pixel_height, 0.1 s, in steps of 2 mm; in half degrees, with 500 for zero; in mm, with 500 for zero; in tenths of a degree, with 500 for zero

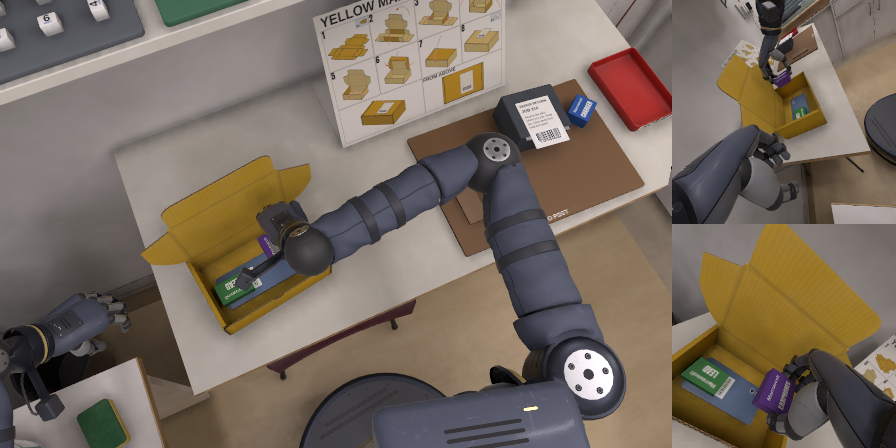R -103 945 320, 0 100 -1, -52 1 86, 48, tips 15 15 124, 21 78 125, 4 78 125, -13 71 122, -27 87 110. L -378 917 145, 1 100 0, -67 0 -74, 31, tips 15 -24 124, 21 -70 126, 4 -69 125, -13 -70 122, -28 -72 109. Base. Camera 1945, 0 94 35, 100 0 0

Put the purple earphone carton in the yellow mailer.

R259252492501498501486t501521496i499488498m500491498l499503499 L109334514500500500501t500500500i500500500r500500500l500500500 B500500500
